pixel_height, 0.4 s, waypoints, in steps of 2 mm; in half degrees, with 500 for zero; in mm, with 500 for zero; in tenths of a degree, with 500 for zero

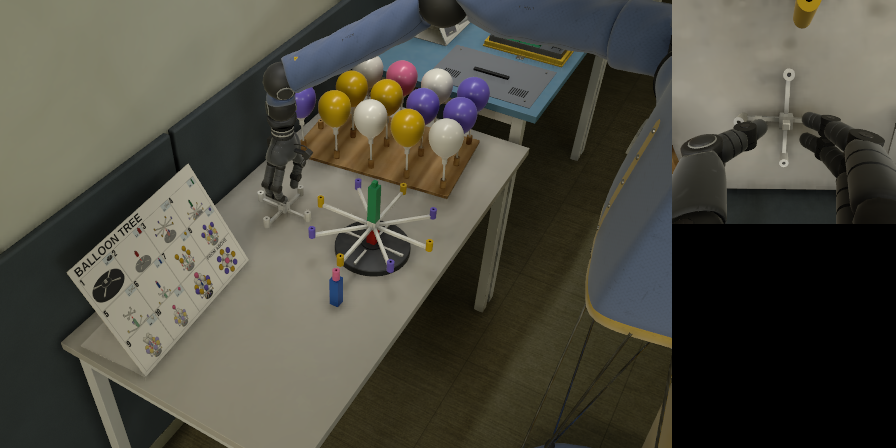R -142 1321 1617, 1 100 -2, -55 -1 -83, 44, tips 0 -34 176, 15 33 178, -15 33 178. Base. Camera 2138, 0 67 74, 100 1 0

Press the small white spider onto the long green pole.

R283188405501500501501t500501500i500500500m500500500 B500500500
